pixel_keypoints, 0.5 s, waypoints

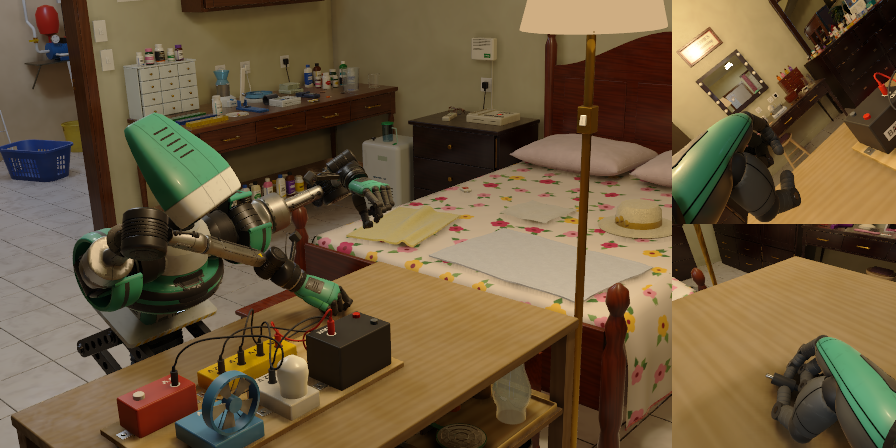R -1 210 2030, 28 63 73, 91 7 -41, 0, tips 18 38 104, 18 60 106, 7 45 62, -10 43 56, -22 42 51. L 91 6 1892, 28 93 -22, -33 31 89, 11, tips 18 -28 106, 17 -65 108, 7 -43 74, -10 -40 66, -22 -39 60. Camera 815, -5 -95 -31

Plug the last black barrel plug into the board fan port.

R480550481491594482498595482t500506498i501492497m500500500r499501499l500501499 L522431497535504497540498496t500501500i500499500m500500500r500500500l500500500
